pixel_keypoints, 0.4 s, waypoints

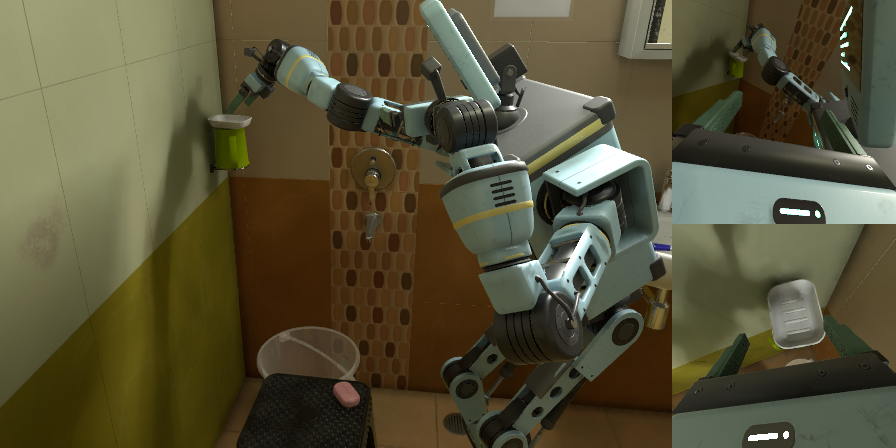R -285 -353 1664, -65 57 50, 32 -39 86, 104. L 146 -210 1012, -22 -32 92, 97 -20 16, 110. Camera 1480, -1 -92 -39

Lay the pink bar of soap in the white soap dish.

R433281474399330474418318475 L605340500
